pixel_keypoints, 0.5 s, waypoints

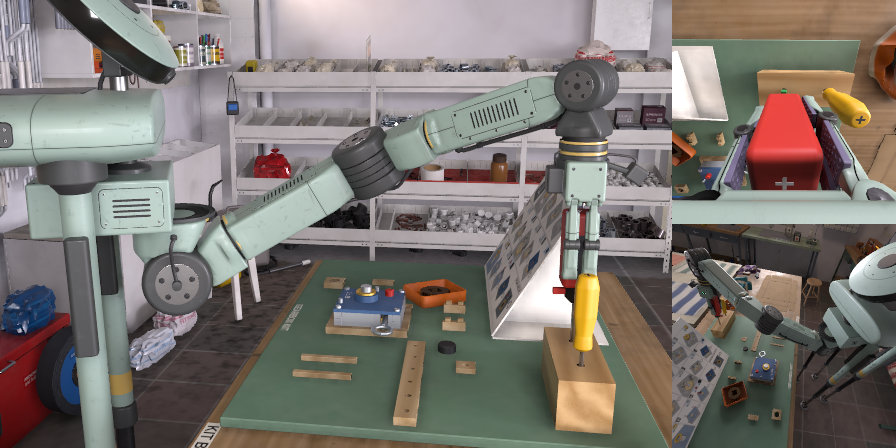R 341 52 1045, 2 97 23, -16 23 -96, 42. Base. Camera 502, -1 -97 -23

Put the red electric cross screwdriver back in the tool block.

R742469510735583505740600514 B500500500
